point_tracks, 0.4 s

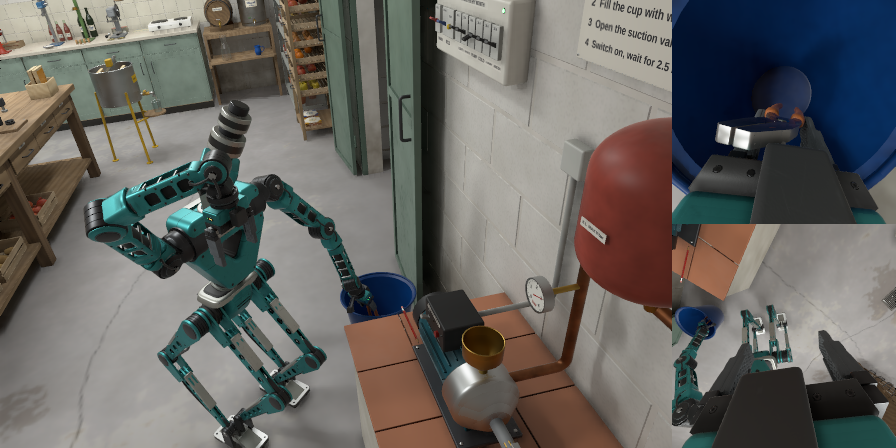R -232 57 1143, 10 84 53, -56 49 -67, 94. L 144 363 2186, 39 57 73, 76 26 -60, 51. Camera 1744, -10 -84 -53
0: (223.9, 202.9, 1.080)
1: (251.8, 235.2, 1.181)
2: (217.6, 260.7, 1.105)
10: (357.8, 292.0, 2.099)
11: (373.8, 307.4, 2.164)
12: (361.0, 301.7, 2.207)

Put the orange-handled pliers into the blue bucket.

0: (223.8, 203.0, 1.080)
1: (251.7, 235.3, 1.181)
2: (217.5, 260.8, 1.105)
10: (357.4, 294.4, 2.101)
11: (372.8, 309.0, 2.170)
12: (361.7, 303.6, 2.208)
